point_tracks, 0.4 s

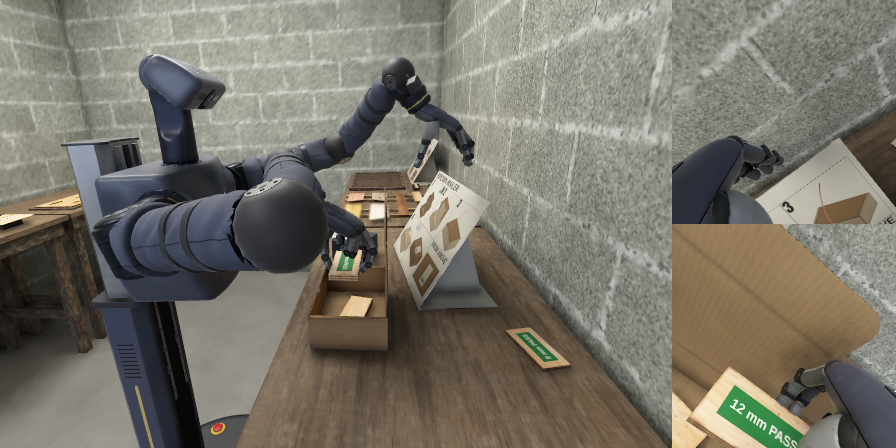R 20 79 711, 4 95 31, 99 0 -13, 51, tips 16 13 124, 24 80 125, 6 79 125, -10 43 56, -22 42 51. L 251 -145 837, 4 95 31, -100 3 5, 96, tips 15 12 123, 21 -106 124, 4 -106 125, -13 -107 122, -28 -104 102. Base. Camera 475, -4 -95 -31
0: (342.8, 204.3, 0.674)
1: (327.3, 262.4, 0.715)
2: (362.9, 262.8, 0.706)
3: (0.016, 0.013, 0.124)
4: (0.024, 0.080, 0.125)
5: (0.006, 0.079, 0.125)
6: (-0.010, 0.043, 0.056)
7: (-0.022, 0.042, 0.051)
10: (444.7, 107.2, 0.801)
11: (417.1, 161.9, 0.840)
12: (467.2, 160.0, 0.835)
13: (0.015, 0.012, 0.123)
14: (0.021, -0.106, 0.124)
15: (0.004, -0.106, 0.125)
16: (-0.013, -0.107, 0.122)
17: (-0.028, -0.104, 0.102)
base: (0.000, 0.000, 0.000)

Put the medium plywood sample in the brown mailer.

0: (346.4, 222.2, 0.752)
1: (335.7, 273.7, 0.792)
2: (361.0, 274.0, 0.785)
3: (0.017, 0.029, 0.122)
4: (0.023, 0.072, 0.124)
5: (0.006, 0.072, 0.124)
6: (-0.010, 0.044, 0.055)
10: (444.7, 107.2, 0.800)
11: (417.2, 162.0, 0.840)
12: (467.3, 160.1, 0.834)
